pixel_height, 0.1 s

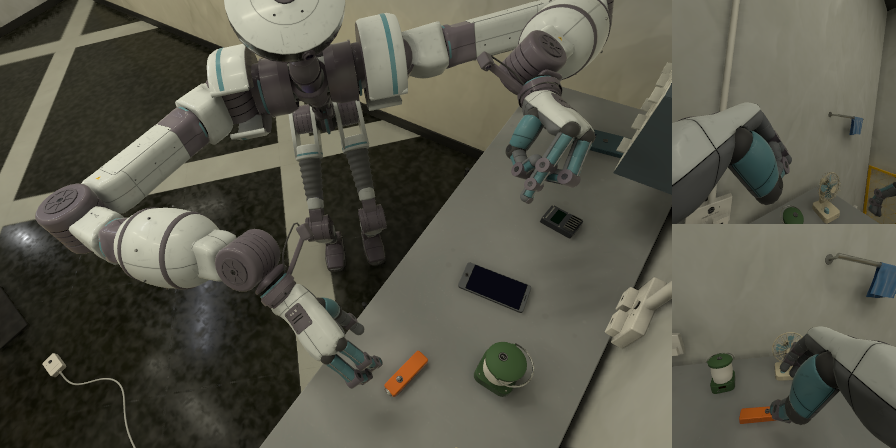R -62 691 195, 53 85 -5, 31 -25 -92, 54, tips 21 21 153, 30 95 155, 6 95 154. L 219 510 364, -42 54 -73, -49 54 69, 0, tips 30 -54 100, 26 -60 154, 8 -54 93. Camera 875, -13 83 55, 99 16 0

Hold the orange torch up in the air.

R375359139501486512501t500500500i500500500m500499500 L523203345502506493500t500500500i500501500m500500500
